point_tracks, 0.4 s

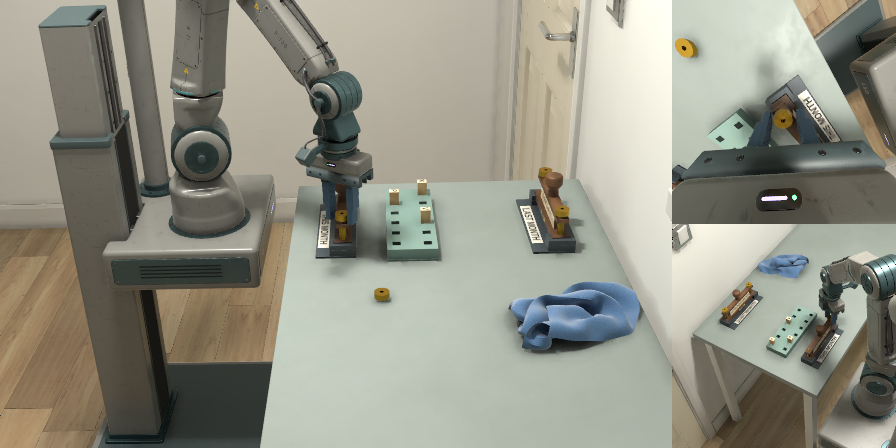R 10 -17 1617, 5 88 47, -83 -22 50, 34. Camera 1594, -4 -88 -47
0: (337.6, 151.6, 1.561)
1: (353.5, 216.6, 1.603)
2: (328.0, 210.0, 1.631)

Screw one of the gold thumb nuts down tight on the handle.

0: (337.7, 151.5, 1.561)
1: (354.6, 210.0, 1.626)
2: (326.7, 216.7, 1.608)
